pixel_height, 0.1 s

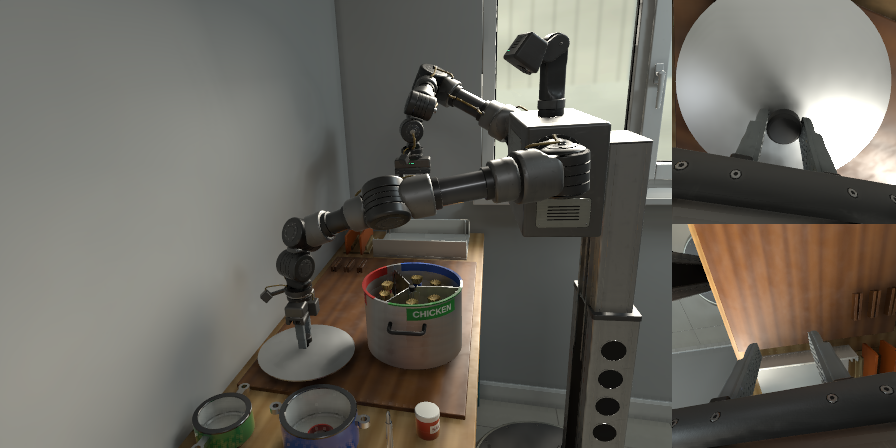R 221 396 1473, 0 100 0, -97 0 23, 54. L -137 645 1053, 0 100 0, 22 0 97, 35. Base. Camera 709, -3 31 95, 100 9 0

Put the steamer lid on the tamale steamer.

R413193314 L300324106500500500490 B500500500
